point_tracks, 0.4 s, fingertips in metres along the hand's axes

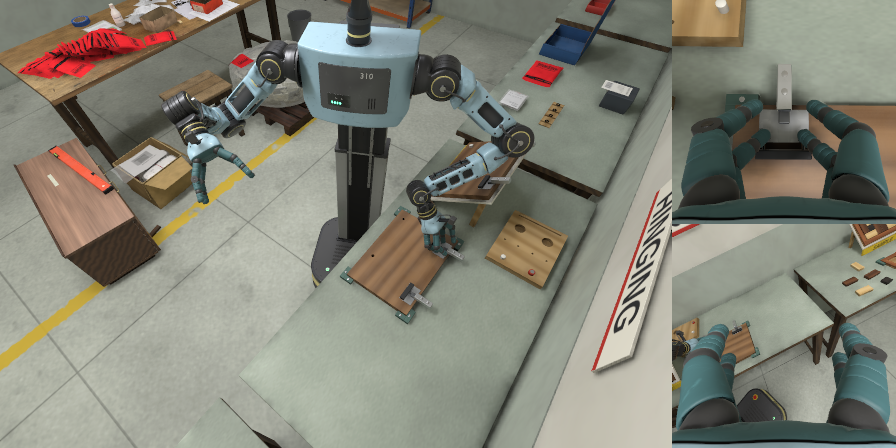R -275 -97 882, 51 86 0, -86 50 -7, 112, tips 19 -66 131, 19 66 131, -19 66 131, -19 -66 131. L 365 72 1195, 49 76 42, -62 64 -44, 45, tips 19 31 131, 19 -30 131, -19 -23 130, -19 24 130. Base. Camera 1067, -3 -58 -81
0: (200.4, 142.5, 0.883)
1: (247.8, 170.9, 0.886)
2: (201.3, 197.2, 0.878)
3 thumb: (0.019, -0.066, 0.131)
4 index: (0.019, 0.066, 0.131)
5 middle: (-0.019, 0.066, 0.131)
6 ring: (-0.019, -0.066, 0.131)
10: (429.5, 217.0, 1.145)
11: (438.3, 250.8, 1.181)
12: (447.6, 238.0, 1.209)
13 thumb: (0.019, 0.031, 0.131)
14 index: (0.019, -0.030, 0.131)
15 middle: (-0.019, -0.023, 0.130)
16 ring: (-0.019, 0.024, 0.130)
base: (0.000, 0.000, 0.000)

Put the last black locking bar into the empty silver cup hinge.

0: (200.6, 142.7, 0.882)
1: (248.1, 171.1, 0.886)
2: (201.5, 197.4, 0.877)
10: (430.5, 214.5, 1.135)
11: (437.2, 252.0, 1.163)
12: (451.0, 232.8, 1.206)
13 thumb: (0.019, 0.046, 0.131)
14 index: (0.019, -0.046, 0.131)
15 middle: (-0.019, -0.059, 0.129)
16 ring: (-0.019, 0.054, 0.130)
